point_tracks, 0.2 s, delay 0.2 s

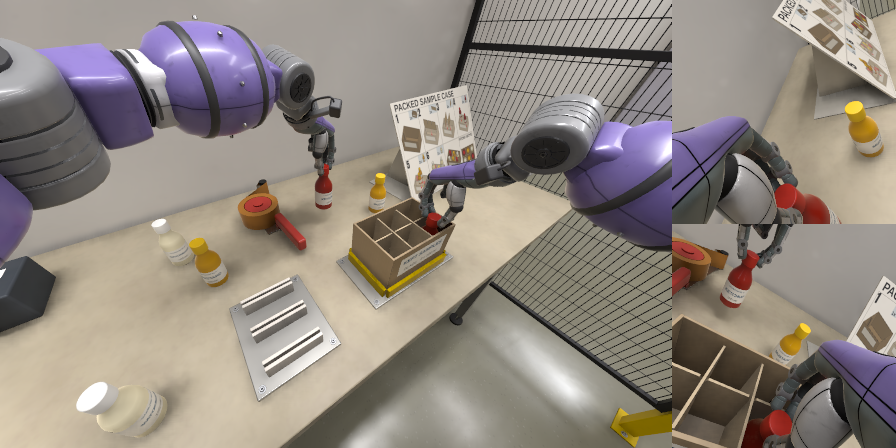R 204 -18 460, 0 75 66, -37 -61 70, 23, tips 16 26 124, 24 64 125, 6 64 125, -10 42 56. L -30 -139 542, 0 75 66, -32 62 -71, 18, tips 15 -29 124, 24 -62 126, 5 -63 125, -10 -42 57. Base. Head -7 41. Camera 421, 0 -75 -66
0: (454.9, 159.4, 0.381)
1: (441.4, 220.5, 0.445)
2: (427.3, 208.3, 0.475)
3: (0.016, 0.026, 0.124)
4: (0.024, 0.064, 0.125)
5: (0.006, 0.064, 0.125)
6: (-0.010, 0.042, 0.056)
10: (320.4, 112.2, 0.463)
11: (319.8, 169.3, 0.528)
12: (325.4, 162.3, 0.556)
13: (0.015, -0.029, 0.124)
14: (0.024, -0.062, 0.126)
15: (0.005, -0.063, 0.125)
16: (-0.010, -0.042, 0.057)
base: (0.000, 0.000, 0.000)
head: (-0.129, 0.719)

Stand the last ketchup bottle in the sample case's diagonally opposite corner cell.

0: (474.3, 123.9, 0.355)
1: (461.0, 197.6, 0.411)
2: (437.5, 180.1, 0.457)
3: (0.016, 0.016, 0.124)
4: (0.024, 0.077, 0.125)
5: (0.006, 0.078, 0.125)
6: (-0.010, 0.040, 0.062)
10: (329.8, 61.3, 0.398)
11: (328.5, 132.3, 0.469)
12: (333.0, 128.8, 0.485)
13: (0.019, -0.057, 0.113)
14: (0.022, -0.045, 0.120)
15: (0.005, -0.051, 0.120)
16: (-0.010, -0.043, 0.055)
